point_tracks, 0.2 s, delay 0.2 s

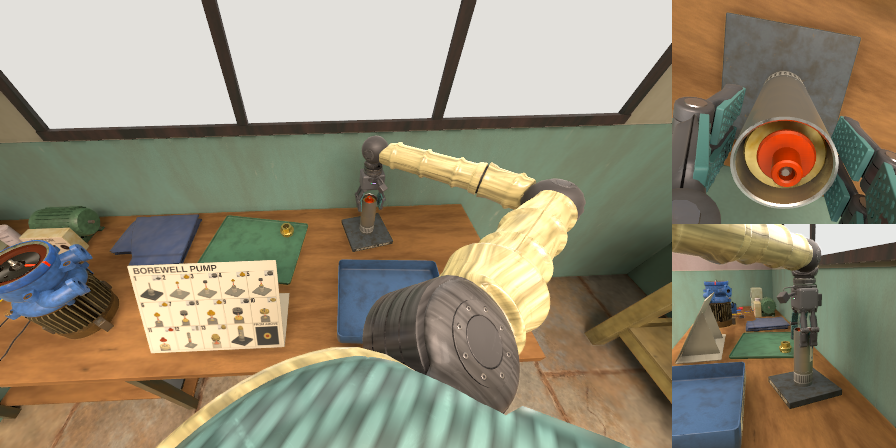R 128 -78 1013, 1 70 72, -99 10 -8, 68. Base. Head -55 45. Camera 849, -1 -69 -72
0: (371.1, 177.0, 0.927)
1: (379.5, 201.6, 1.016)
2: (357.1, 203.7, 1.009)
base: (0.000, 0.000, 0.000)
head: (-0.963, 0.792)

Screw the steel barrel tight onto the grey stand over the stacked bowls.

0: (371.1, 177.1, 0.926)
1: (377.9, 202.0, 1.015)
2: (358.7, 203.3, 1.010)
head: (-0.961, 0.792)
